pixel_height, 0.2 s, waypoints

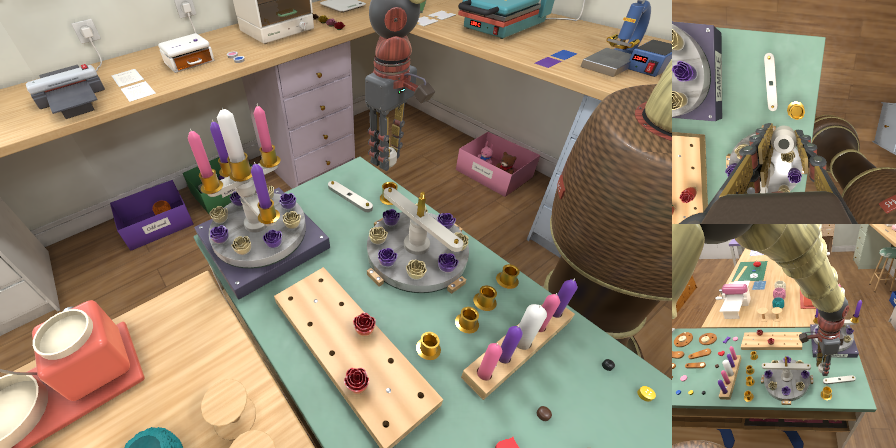R 77 479 695, -1 100 1, 74 0 67, 34. Camera 639, -5 70 71, 100 7 0

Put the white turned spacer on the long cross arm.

R397154187499500499494
